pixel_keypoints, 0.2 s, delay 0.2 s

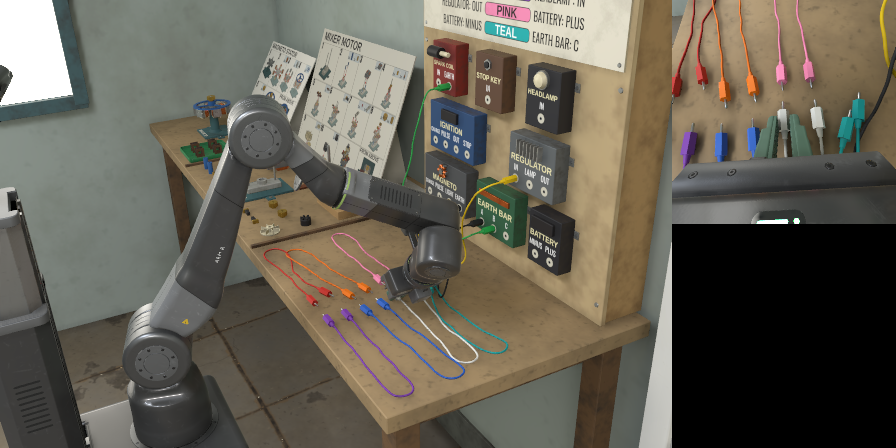R 124 139 1408, -25 39 89, 91 -23 36, 14. Base. Camera 1541, -6 -91 -42

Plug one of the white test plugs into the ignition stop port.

R580562496556593499565590495 B500500500
